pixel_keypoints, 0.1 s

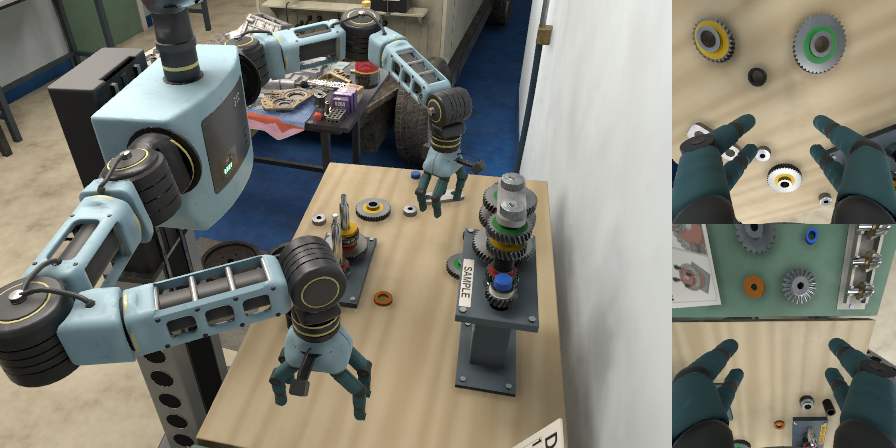R -18 233 798, 4 80 60, -97 -11 22, 94, tips 19 -56 131, 19 55 131, -19 55 132, -19 -55 131. L 226 -51 1256, 3 80 60, -65 48 -59, 60, tips 18 38 131, 19 -38 131, -19 -38 131, -19 38 131. Base. Camera 828, -5 -80 -60

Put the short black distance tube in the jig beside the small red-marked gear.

R481661500528762499445740501t500500500i500500500m500500500r500499500 L632416505614494515641479495t500500500i500500500m500500500r500500500
